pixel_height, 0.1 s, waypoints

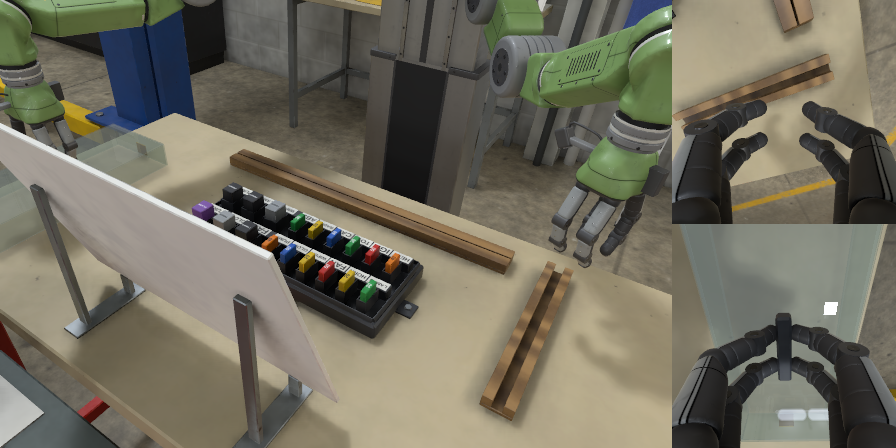R -488 465 788, 1 100 0, -84 0 54, 8, tips 18 -12 146, 18 12 146, -18 12 146, -18 -12 146. L 346 406 522, -4 100 -2, 82 5 56, 33, tips 18 25 147, 18 -25 147, -18 -25 146, -18 25 147. Base. Camera 530, 2 59 80, 100 -4 0

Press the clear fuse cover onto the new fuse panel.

R046147095499501500492t500531481i500459471m500459471r500541471 L584243125500501500501i500500500m500501500r500500500 B499500500
